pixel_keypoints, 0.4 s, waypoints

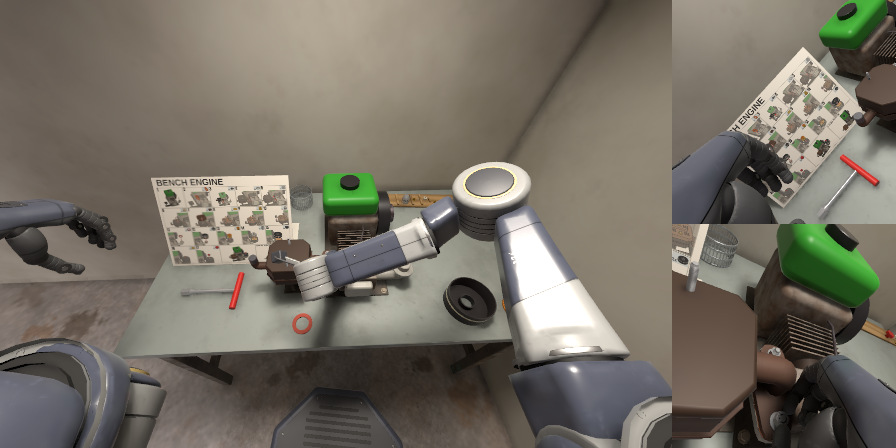R -17 152 628, -6 66 75, 40 -67 63, 3, tips 18 34 106, 18 60 108, 6 43 74, -10 40 66, -22 39 59. L -412 51 376, 0 68 73, -25 71 -66, 35, tips 15 -22 124, 21 -72 126, 4 -72 125, -13 -73 121, -28 -74 110. Base. Head 5 47. Camera 674, 0 -68 -73

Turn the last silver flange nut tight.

R494545495490582506495577493t501504498i501496498m500500495r500501495l501500495 L181464501239564501271525501t500500501i500500500m500500500r500500500l499501500 B500500500
